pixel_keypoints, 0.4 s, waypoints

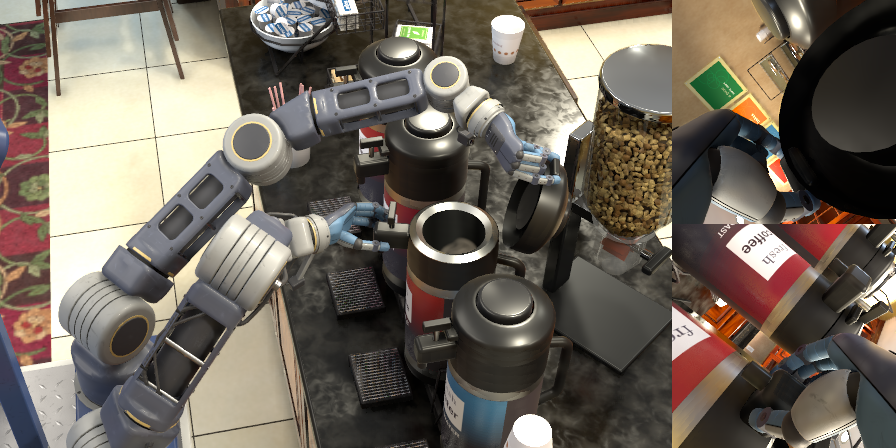R 83 22 1794, 96 29 5, 17 -69 70, 28, tips 13 20 104, 19 60 105, 4 60 105, -10 61 102. L 337 -85 1637, 95 29 10, 14 -70 70, 21, tips 12 -15 104, 12 -62 105, 5 -38 53, -8 -36 47. Camera 1614, -2 -72 -70

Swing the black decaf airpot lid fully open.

R478487500543528503546506498t500501500i500499500m500499500r500499500 L648391504721414499721431505t501500500i500501500m500500500r500500500
